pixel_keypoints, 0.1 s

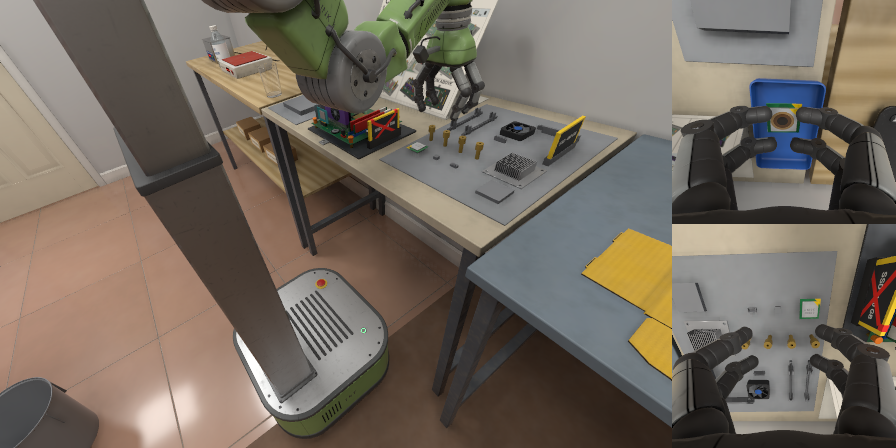R 233 -251 651, 13 74 66, -57 -49 66, 69, tips 18 -42 144, 18 43 146, -18 39 141, -18 -39 141. L -17 -597 1105, 12 75 65, -57 -48 66, 23, tips 18 19 131, 18 -20 130, -18 -15 129, -18 15 129. Base. Camera 1193, -13 -74 -66

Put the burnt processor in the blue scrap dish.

R605232516613331519584318510t500505493i500496493m500497495r500503495 L491211519493266514498268524t500497498i500505498m500499500r500501500 B500500500
